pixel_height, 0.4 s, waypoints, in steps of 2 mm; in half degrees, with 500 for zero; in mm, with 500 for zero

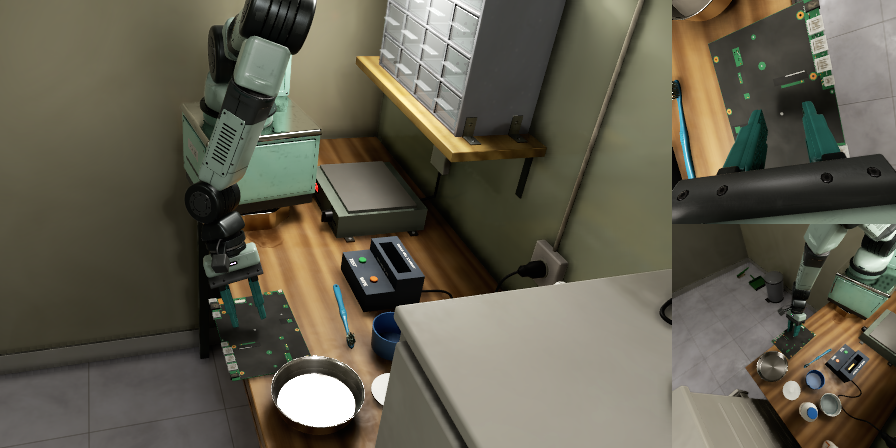R -82 772 888, 33 90 -28, -93 25 -27, 40. Camera 1591, 5 53 84, 99 -10 0

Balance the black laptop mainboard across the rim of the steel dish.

R218308411514500450500
